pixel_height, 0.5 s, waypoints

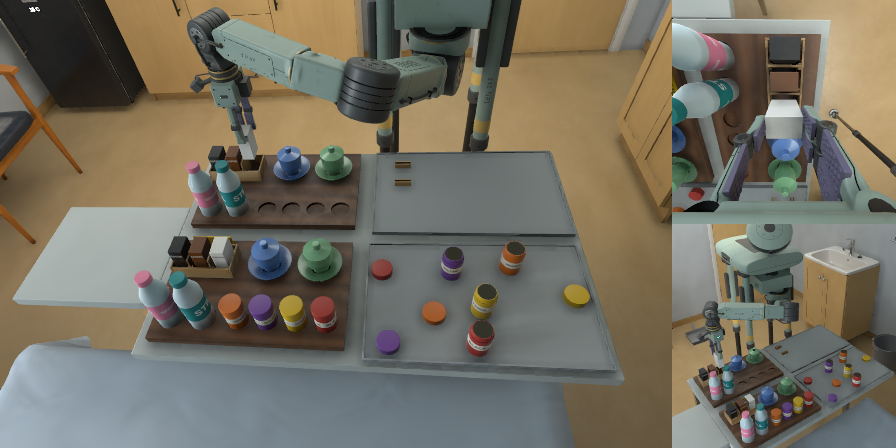R -289 643 872, 0 100 0, 9 0 100, 43. Base. Camera 804, -8 76 65, 100 10 0

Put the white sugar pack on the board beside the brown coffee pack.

R244133148500501500498 B500500500
